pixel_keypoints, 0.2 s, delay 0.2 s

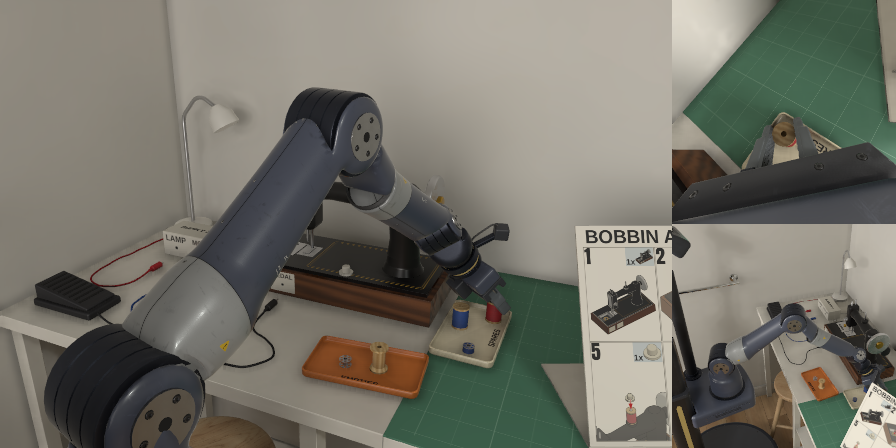R 299 146 1064, 60 62 51, 39 33 -86, 29. Base. Camera 561, 0 -93 -36

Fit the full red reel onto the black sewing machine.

R627540490655594480662601503
